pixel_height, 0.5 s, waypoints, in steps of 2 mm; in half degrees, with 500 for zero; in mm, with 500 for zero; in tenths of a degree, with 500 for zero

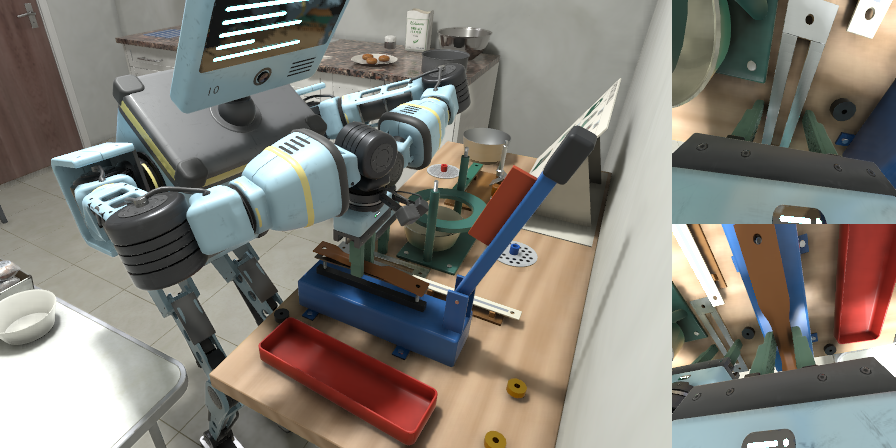R 40 474 629, 0 100 0, -51 0 -86, 23. L 78 572 788, 0 100 0, -51 0 -86, 55. Base. Camera 1434, -1 53 85, 100 1 0

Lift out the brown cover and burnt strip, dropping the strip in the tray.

R361259485499500500497 L376250439499500500500 B500500500
